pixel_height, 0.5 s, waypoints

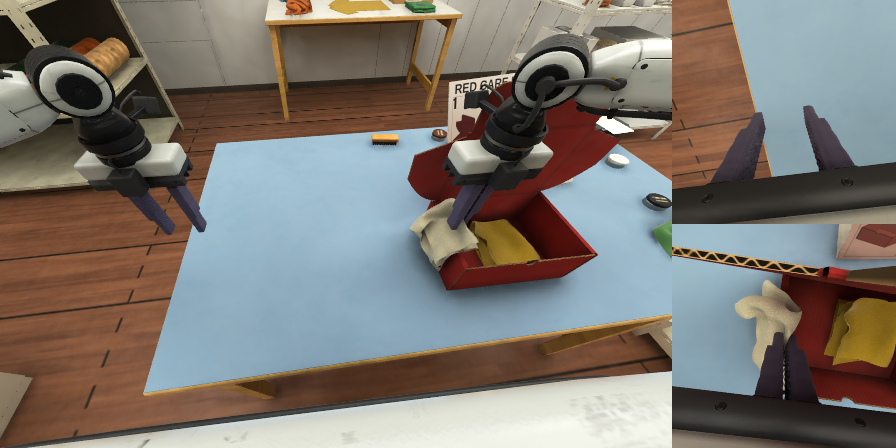R 234 367 297, 0 100 -1, 99 1 13, 3. L -295 375 294, 0 100 0, 100 0 10, 50. Base. Head -6 52. Camera 488, 0 78 62, 100 0 0

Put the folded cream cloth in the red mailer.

R483230077500500500498 L183224112500500500500 B500500500
